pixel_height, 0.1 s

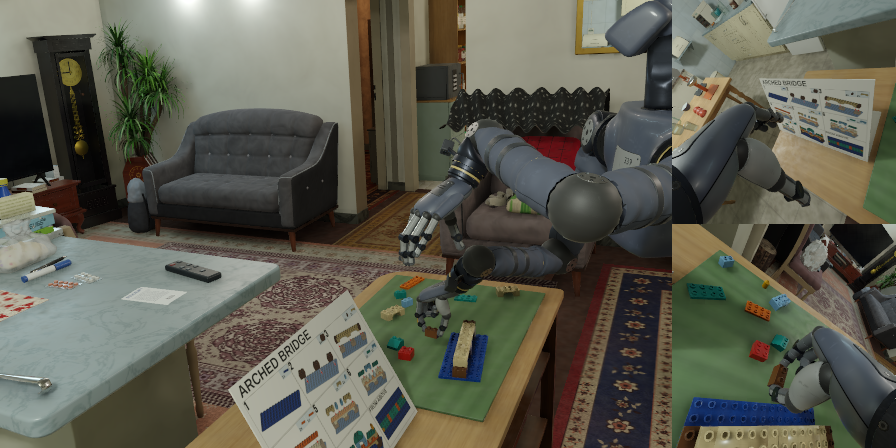R 188 706 1418, -5 100 3, -81 -5 58, 15, tips 15 25 124, 15 66 125, 7 44 65, -10 40 58, -21 40 53. L 153 397 1117, 0 100 0, 93 0 38, 96, tips 15 12 123, 21 -106 124, 4 -106 125, -13 -107 122, -28 -104 102. Base. Camera 792, -2 29 96, 100 6 0

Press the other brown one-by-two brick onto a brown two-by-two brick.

R443334094500482499485t502521494i504479493m500500499r500500500l500501499 L432249395500500500500 B500500500
